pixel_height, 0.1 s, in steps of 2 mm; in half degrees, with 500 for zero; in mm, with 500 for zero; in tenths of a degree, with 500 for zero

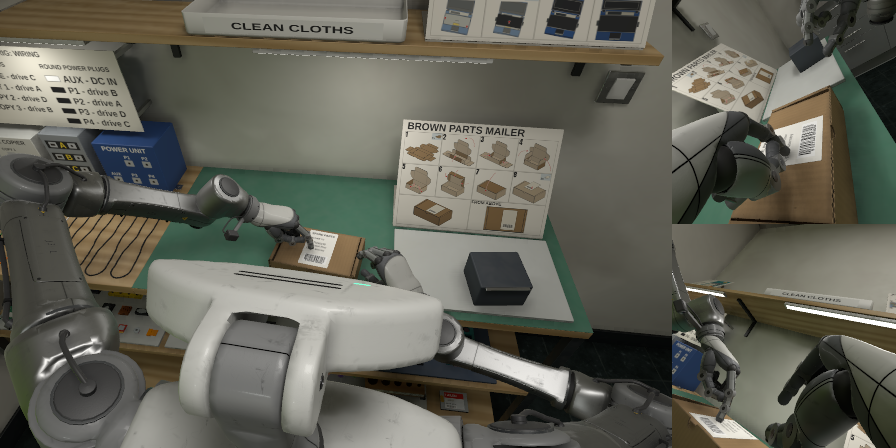R 61 687 574, -50 52 70, -21 -85 48, 12, tips 15 30 135, 16 70 136, 7 47 80, -11 44 71. L -118 751 687, 14 99 4, -96 15 -24, 0, tips 27 -85 102, 28 -101 136, 5 -43 71, -10 -41 63. Base. Camera 1661, 0 70 72, 100 0 0

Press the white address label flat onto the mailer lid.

R363264487500500500499t500500500i500500500m500500500r500500500 L289252447499501501500t500500500i501499500m500500499r500500500 B500500500
